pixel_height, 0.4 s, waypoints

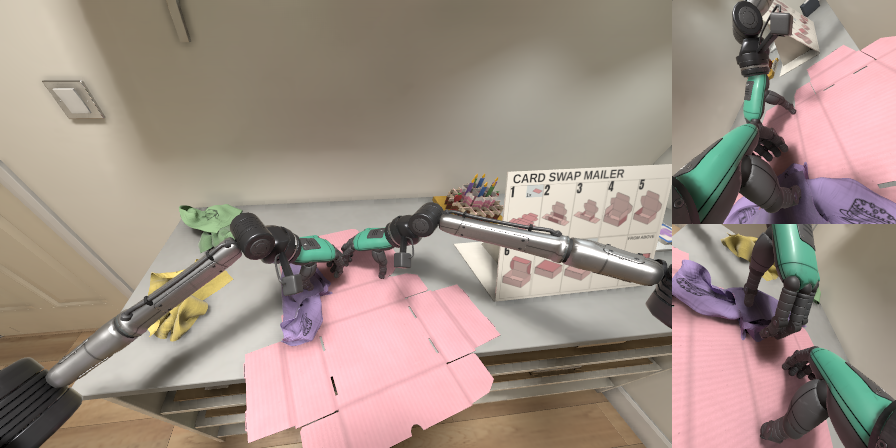R 79 473 372, -1 100 1, -90 -1 43, 80, tips 17 -3 124, 21 93 125, 5 91 124, -12 94 122, -27 95 107. L -23 436 309, 5 100 5, -84 7 -54, 52, tips 15 -13 124, 21 -80 125, 4 -80 125, -13 -80 122, -28 -82 109. Base. Head -6 33. Camera 489, 1 66 75, 100 -1 0

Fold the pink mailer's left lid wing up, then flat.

R363269003499500499497t498504501i500499501m499502501r500500500l500500500 L323284023500500500501t500500500i500500500m500500500r500500500l501501500 B500500500 E501500
